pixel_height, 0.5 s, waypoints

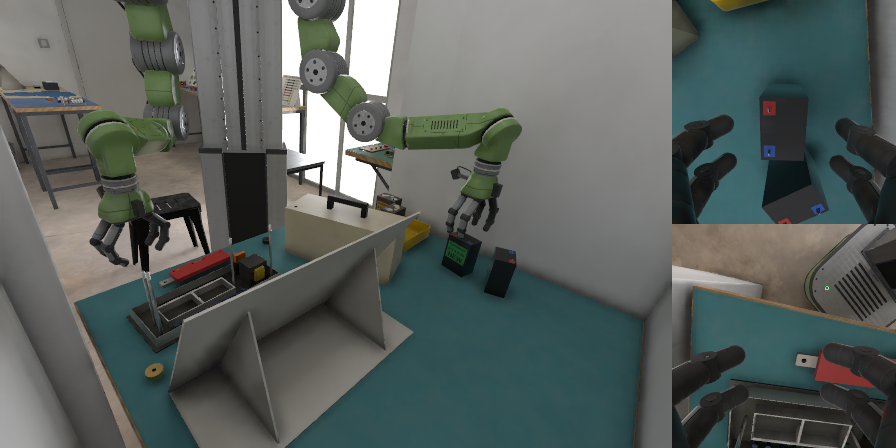R -410 403 602, 0 100 0, 49 0 87, 60, tips 18 -37 138, 18 38 138, -18 38 139, -18 -38 139. L 376 362 749, -1 100 0, 84 0 54, 84, tips 18 50 147, 18 -50 146, -18 -50 147, -18 50 147. Base. Camera 494, 3 45 89, 100 -7 0

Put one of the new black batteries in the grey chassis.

R137252092500500500499t500501500i500499500m500500500r500500500 L467227131500500499501t500500500i500500501m500500500r500500500 B500500500
